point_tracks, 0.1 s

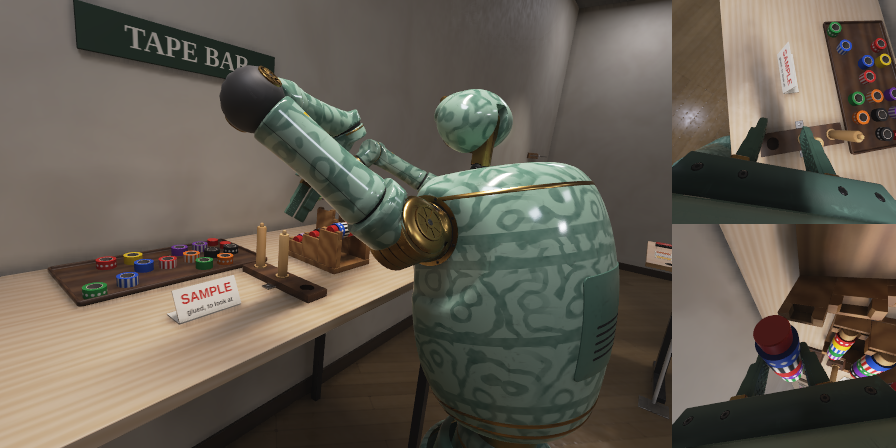R -31 -107 1228, -75 66 -3, 62 68 -38, 41. L -85 -24 764, -50 86 -6, -49 -23 84, 46. Base. Camera 345, 8 -97 -22
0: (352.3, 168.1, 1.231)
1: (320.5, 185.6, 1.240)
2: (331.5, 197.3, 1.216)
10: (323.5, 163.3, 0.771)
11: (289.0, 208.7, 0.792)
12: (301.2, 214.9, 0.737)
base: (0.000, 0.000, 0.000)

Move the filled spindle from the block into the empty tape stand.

0: (352.4, 167.9, 1.231)
1: (321.3, 186.2, 1.238)
2: (330.9, 196.4, 1.217)
10: (323.6, 163.2, 0.771)
11: (289.0, 208.6, 0.792)
12: (301.2, 214.9, 0.736)
base: (0.008, -0.047, 0.000)
